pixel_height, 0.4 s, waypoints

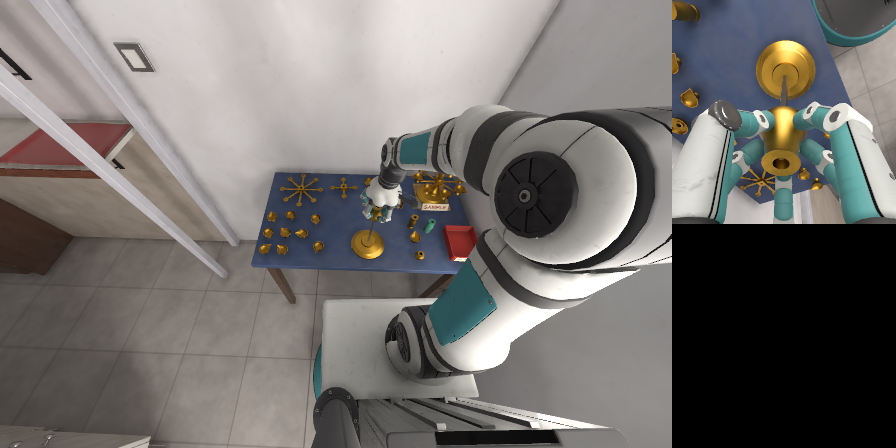R 135 602 450, -7 100 7, -100 -6 -6, 36, tips 0 -27 146, 26 -8 146, 14 20 146, -15 20 146, -26 -8 146. Base. Camera 845, 0 84 55, 100 0 0

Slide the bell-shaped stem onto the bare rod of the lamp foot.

R375212229497499508485t500516492i478500489m486487490r513486491l522503489 B500500500
